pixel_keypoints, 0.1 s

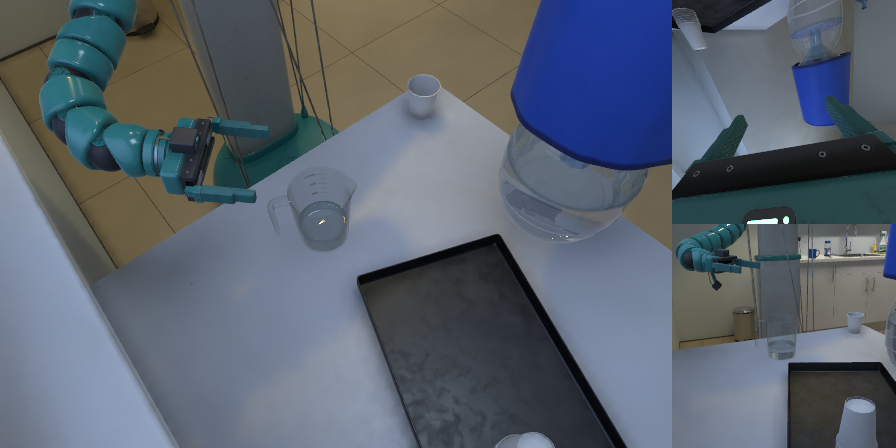R -119 -90 725, 100 10 -1, 8 -84 54, 110. Camera 1584, -5 -55 -83

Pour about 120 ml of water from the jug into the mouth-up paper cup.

R340397500415464513428370523
